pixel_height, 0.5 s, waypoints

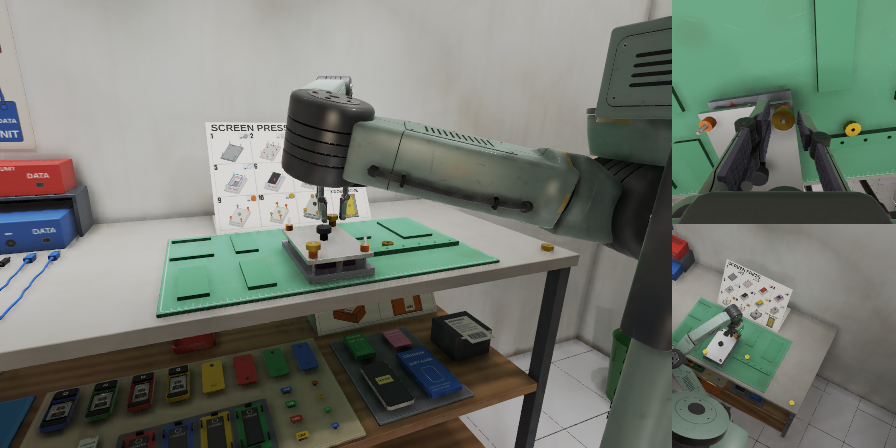R -4 201 785, 0 100 0, 98 0 21, 31. Base. Camera 284, 0 28 96, 100 -1 0

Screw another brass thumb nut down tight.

R332211083499406500500 B500500500
